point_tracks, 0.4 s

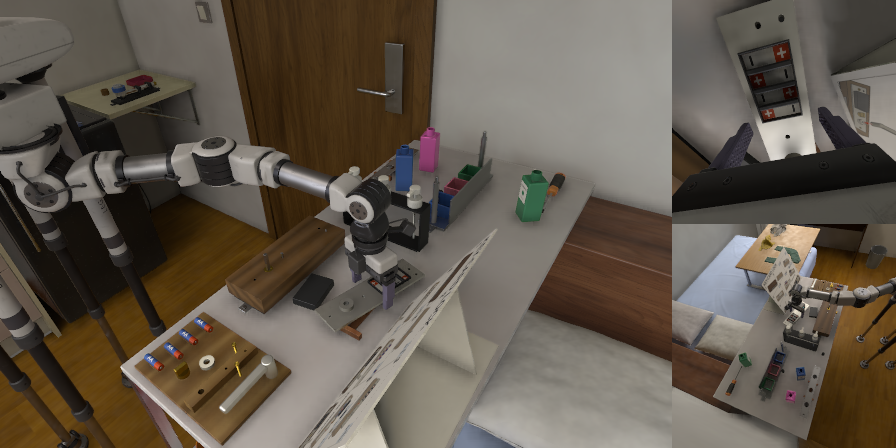R 76 138 927, 7 80 59, 59 45 -67, 92. Base. Camera 679, -7 -81 -59
0: (369.1, 244.2, 0.856)
1: (354.4, 274.2, 0.965)
2: (388.4, 303.1, 0.890)
base: (0.000, 0.000, 0.000)

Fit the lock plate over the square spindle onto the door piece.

0: (369.1, 244.2, 0.856)
1: (358.7, 277.8, 0.955)
2: (383.4, 298.8, 0.900)
